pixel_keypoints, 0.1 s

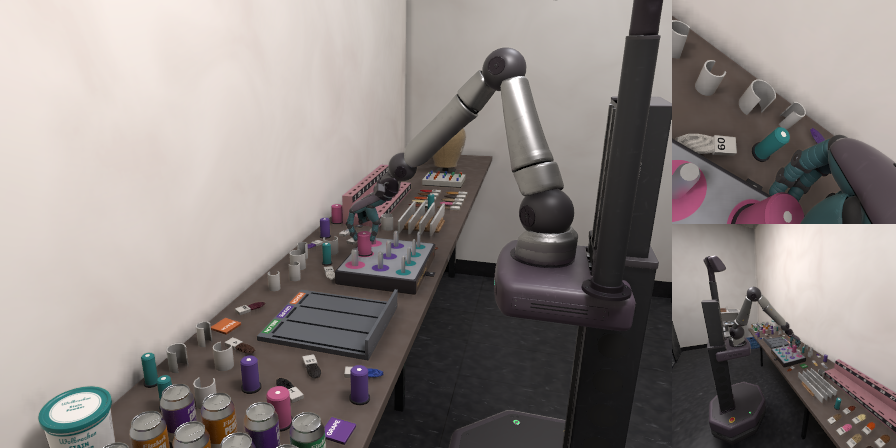R 80 35 1560, 5 94 34, -90 -10 42, 33, tips 15 21 124, 24 68 125, 6 70 125, -10 43 56, -22 42 51. Base. Camera 642, -3 -94 -33

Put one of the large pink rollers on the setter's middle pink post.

R525457500533517502520515498t501511498i499495499m500494498r500500500l501499501
